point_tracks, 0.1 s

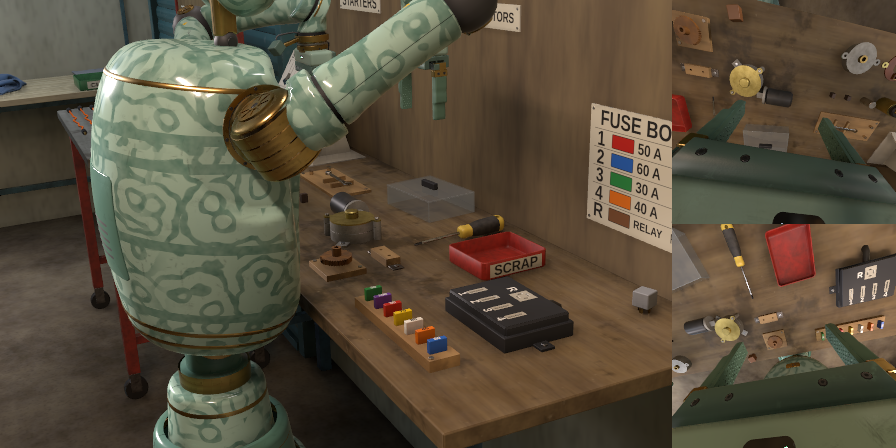R 151 -205 1492, 5 95 32, 38 28 -88, 110. L -41 -244 1782, 6 95 32, -34 -28 90, 103. Base. Camera 1444, -5 -95 -32
0: (419.5, 36.3, 1.454)
1: (404.1, 100.4, 1.549)
2: (439.3, 111.9, 1.435)
10: (311.7, 48.5, 1.744)
11: (306.1, 101.9, 1.838)
12: (325.1, 111.3, 1.727)
base: (0.000, 0.000, 0.000)

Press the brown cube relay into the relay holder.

0: (420.1, 36.4, 1.454)
1: (404.6, 100.5, 1.550)
2: (439.9, 112.0, 1.436)
10: (329.5, 54.3, 1.761)
11: (329.2, 106.9, 1.851)
12: (336.5, 116.7, 1.747)
